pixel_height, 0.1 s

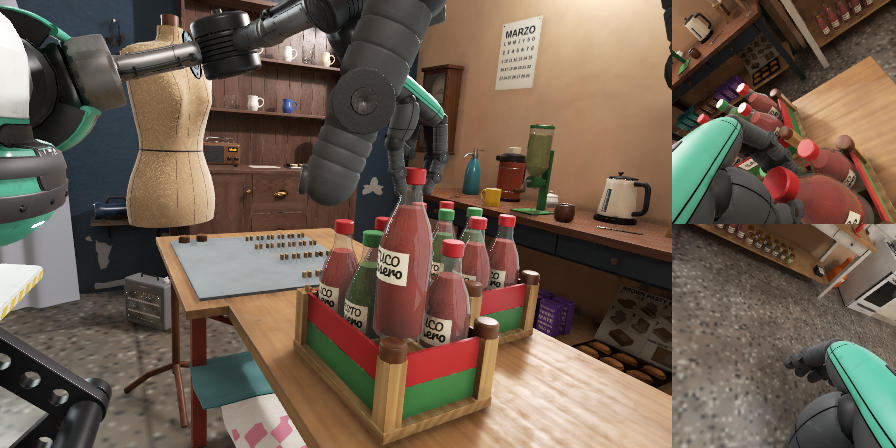R 58 9 120, -1 100 1, 100 1 -4, 96, tips 15 -12 123, 21 106 124, 4 106 125, -13 107 122, -28 104 102. L 97 55 530, 3 100 1, -81 3 -59, 20, tips 14 -29 124, 24 -64 126, 5 -64 126, -10 -43 56, -22 -42 51. Base. Camera 368, 1 21 98, 100 -6 0

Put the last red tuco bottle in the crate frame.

R540176359t500500500i500500500m500500500r500500500 L412184310500500500485t501476492i498512496m500513494r500500500l500500500 B500500500
